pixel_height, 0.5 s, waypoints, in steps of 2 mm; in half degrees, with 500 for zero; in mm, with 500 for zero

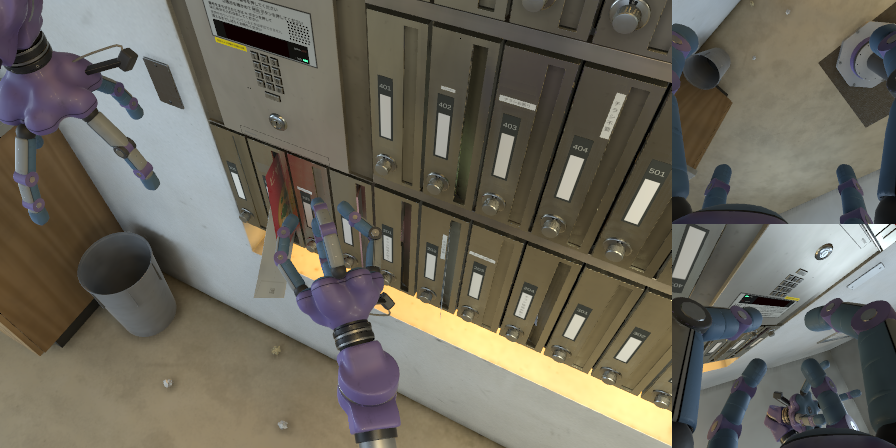R -88 756 572, -25 -28 92, -96 -3 -27, 64, tips 0 -43 179, 41 0 179, 0 41 179, -41 0 179. L -413 616 596, 0 100 0, 90 0 -43, 195, tips 0 110 179, 110 0 179, 0 -110 179, -110 0 179. Camera 1881, -6 80 59, 100 8 0

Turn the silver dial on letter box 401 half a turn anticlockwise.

R344206551488545569502t500500500i501500500m500501500r499500500
